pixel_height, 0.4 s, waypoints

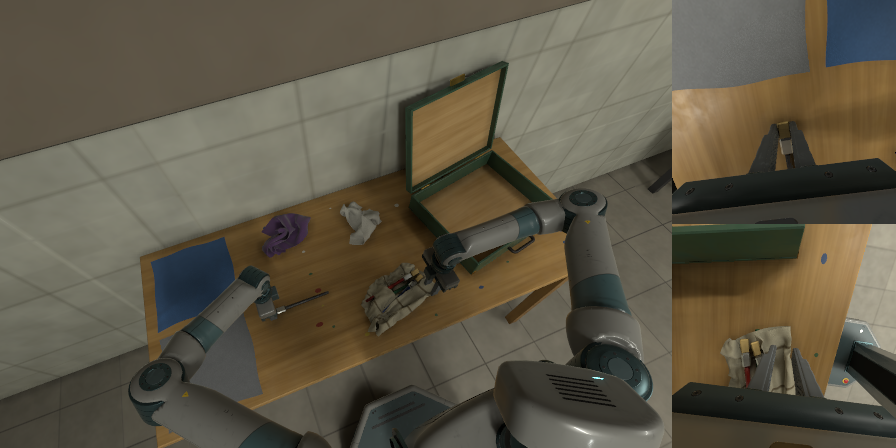R 271 1111 458, 0 100 0, 37 0 -93, 29. L -260 1151 391, 0 100 0, -36 0 93, 21. Base. Camera 1168, -3 84 54, 100 4 0

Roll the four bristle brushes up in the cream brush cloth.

R423272075500486500504 L271311019500500500513 B500500500
